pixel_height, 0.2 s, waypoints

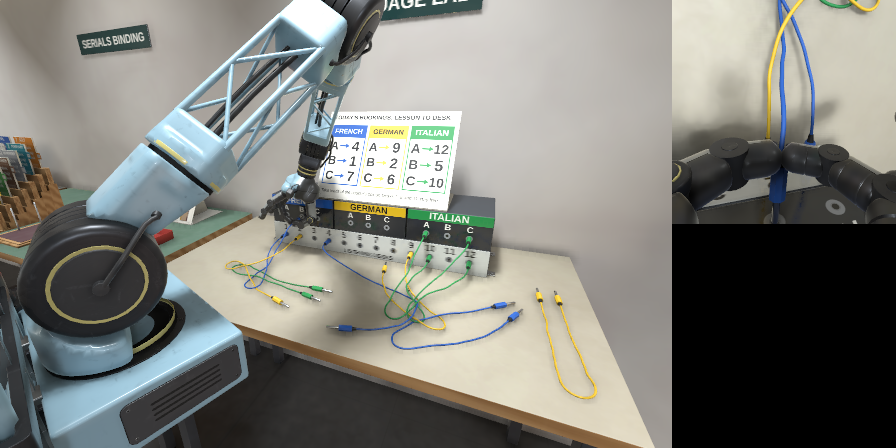R -156 391 1026, -33 94 9, -87 -34 36, 0, tips 0 -14 158, 30 94 176, 0 8 160, -30 99 174. Base. Camera 501, -1 36 93, 100 2 0

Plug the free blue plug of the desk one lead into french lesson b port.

R291220118515502494500t500509495i500500500m500486491r500496502 B500500500
